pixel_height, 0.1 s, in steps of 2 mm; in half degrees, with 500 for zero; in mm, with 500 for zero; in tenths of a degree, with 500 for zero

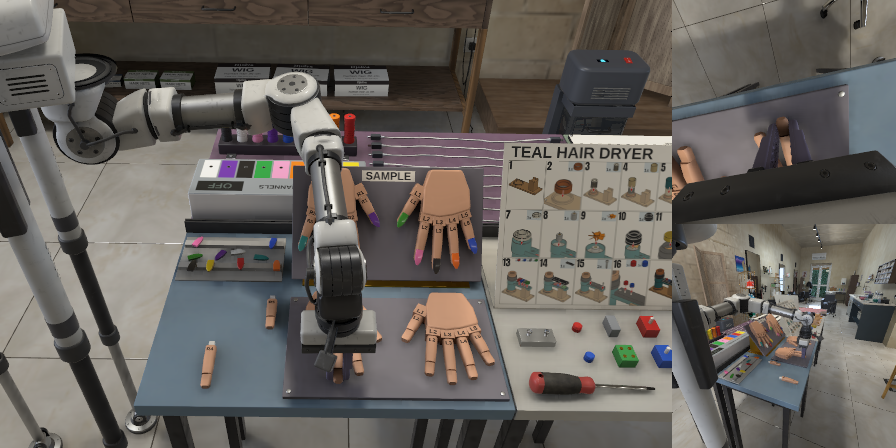R 16 783 574, 1 100 0, -100 1 -1, 15. Base. Camera 1665, 1 64 77, 100 -2 0

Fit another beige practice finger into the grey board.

R337369441501500500515
